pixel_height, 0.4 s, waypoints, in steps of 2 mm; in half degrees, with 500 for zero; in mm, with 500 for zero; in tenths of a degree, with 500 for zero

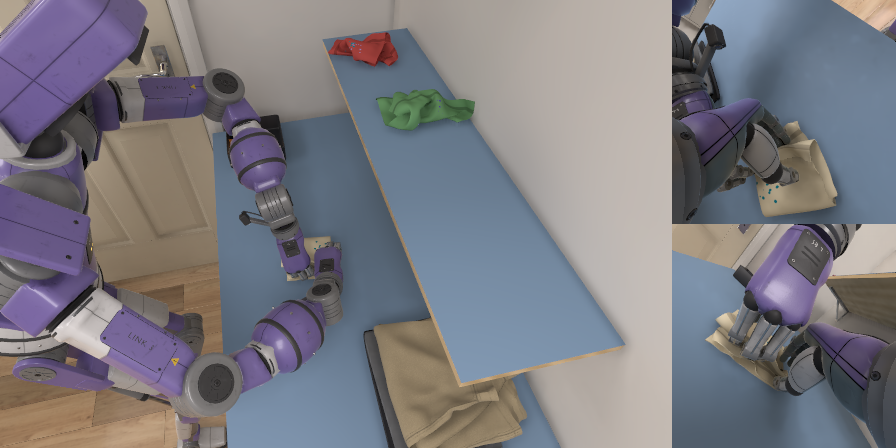R -41 918 633, 14 89 44, -8 -43 90, 27, tips 17 34 124, 21 76 126, 4 77 125, -13 78 121. L -126 912 647, 8 88 46, -26 -43 87, 40, tips 13 -10 124, 21 -65 126, 4 -66 125, -13 -69 122. Base. Camera 1700, -2 76 65, 100 3 0

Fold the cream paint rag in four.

R328264396489499499543t498462497i500506500m500506500r500505500 L296258400486502497516t502499500i500482500m500484500r500487500 B500500500
